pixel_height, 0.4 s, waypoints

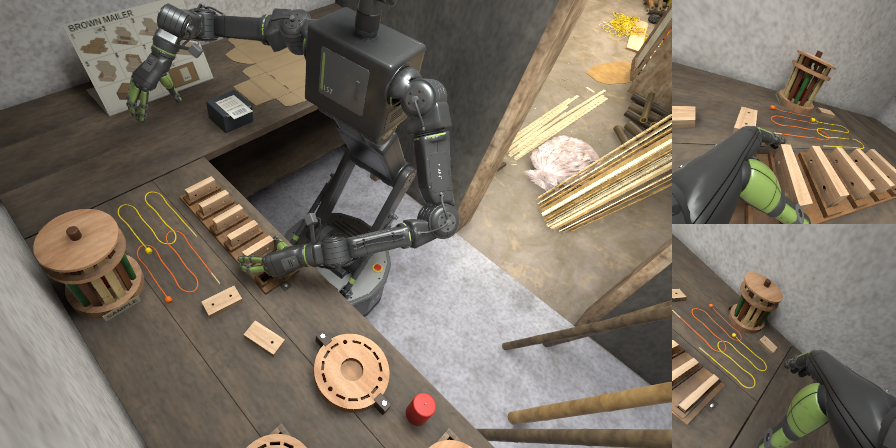R -406 733 958, 0 100 0, -64 0 -76, 96, tips 15 -12 123, 21 106 124, 4 106 125, -13 107 122, -28 104 102. L -118 956 667, -60 52 61, 71 -1 70, 96, tips 15 11 123, 24 -103 125, 7 -106 126, -10 -40 60, -21 -39 55. Base. Camera 1001, 7 77 63, 100 -9 0

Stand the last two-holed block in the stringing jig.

R159107268500500500500 L259246064500500500499t500500500i500499500m500500500r500500503l500500502 B500500500
